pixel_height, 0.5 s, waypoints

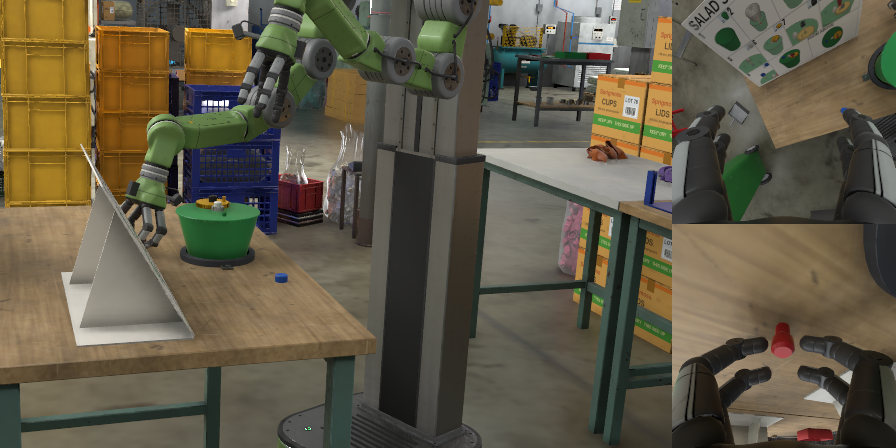R -419 552 2018, -24 94 -25, 72 -1 -70, 31, tips 18 -23 131, 18 24 131, -18 22 131, -18 -22 130. L -128 201 1727, -23 94 -25, 11 28 95, 126, tips 18 74 147, 18 -74 147, -18 -74 147, -18 74 147. Base. Camera 572, 1 23 97, 100 -5 0

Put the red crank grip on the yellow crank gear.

R132244020500500500491t500503500i500495499m500490500r500510500 L259106371500500500500 B500500500
